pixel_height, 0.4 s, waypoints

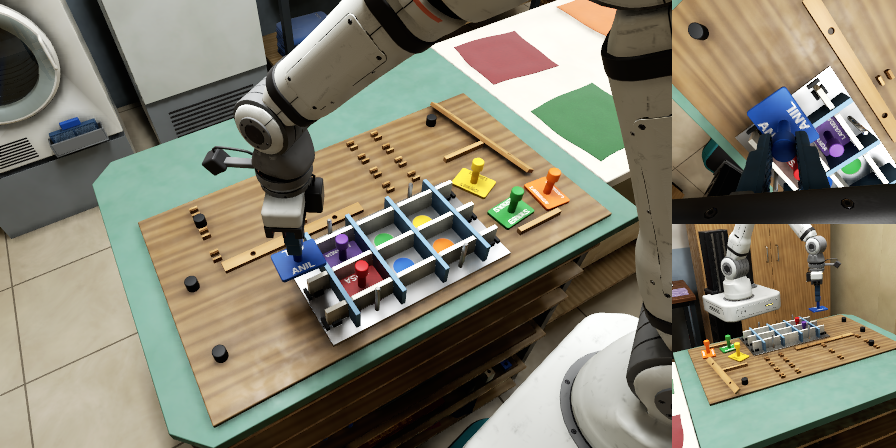R -85 554 436, -1 100 1, 7 -1 100, 20. Base. Camera 719, -4 77 64, 100 5 0

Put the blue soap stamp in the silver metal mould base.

R400218149500495499490 B500500500
